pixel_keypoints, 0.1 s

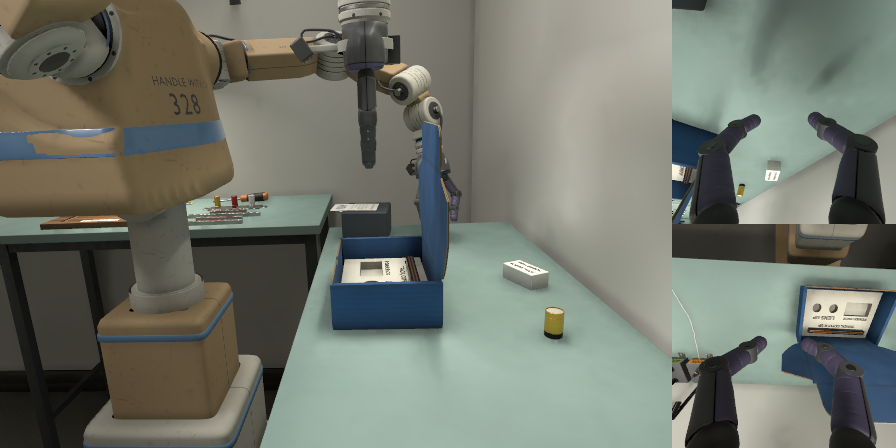R 40 -88 579, 5 97 24, 6 -24 97, 40, tips 0 -28 146, 0 28 146. L 238 -14 1057, 18 98 2, 85 -17 50, 56, tips 0 36 146, 0 -36 147. Base. Camera 320, -5 -97 -24

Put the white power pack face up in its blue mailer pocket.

R526238506530394501529387508t500500500i500500500 L593411503616484504589493501t500499500i500500500 B507491499
